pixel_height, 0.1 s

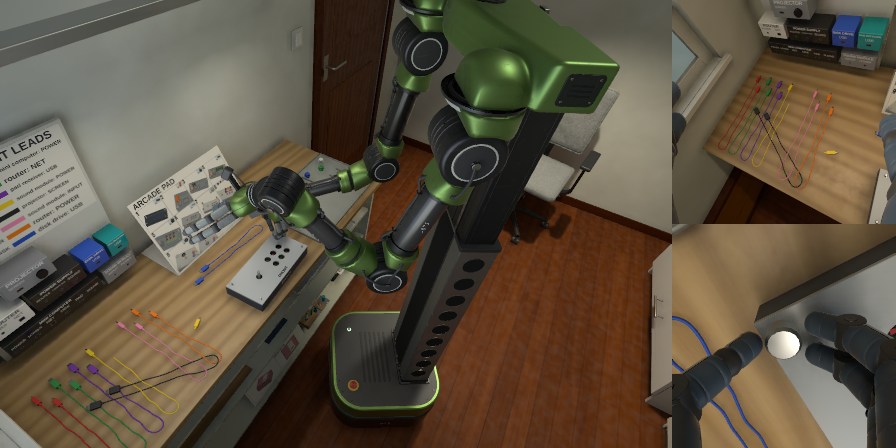R -157 1120 1030, 2 100 0, 66 -2 -75, 28, tips 0 -23 145, 12 22 146, -12 22 146. L -254 662 635, -85 53 -9, 12 34 93, 126, tips 0 75 145, 12 -75 147, -12 -74 146. Base. Camera 1184, 5 72 70, 100 -7 0

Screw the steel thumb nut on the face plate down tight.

R274231065500436503499t500500500i500500500m500500500 L205219522t500499500i500500500m500500500 B500500500
